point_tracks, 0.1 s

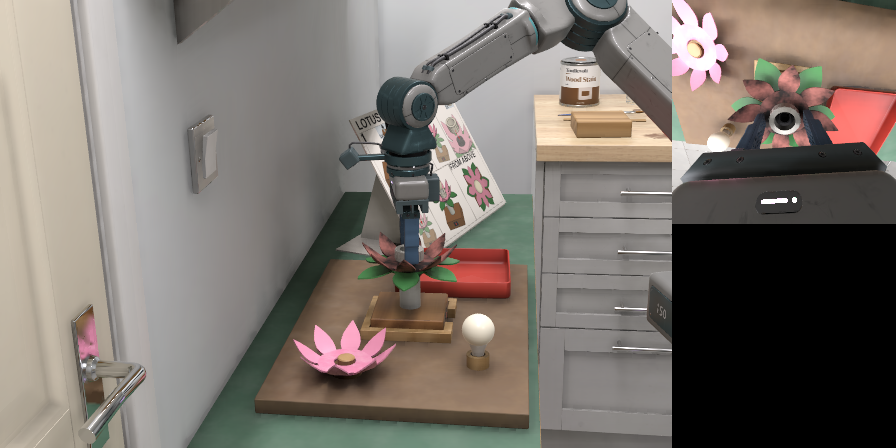R 111 38 1448, 4 95 31, -3 -31 95, 54. Camera 634, -4 -95 -31
0: (407.2, 171.3, 1.411)
1: (411.0, 256.3, 1.413)
2: (405.8, 239.8, 1.484)

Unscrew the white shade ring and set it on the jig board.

0: (407.0, 171.0, 1.411)
1: (399.0, 255.5, 1.417)
2: (417.0, 239.9, 1.480)
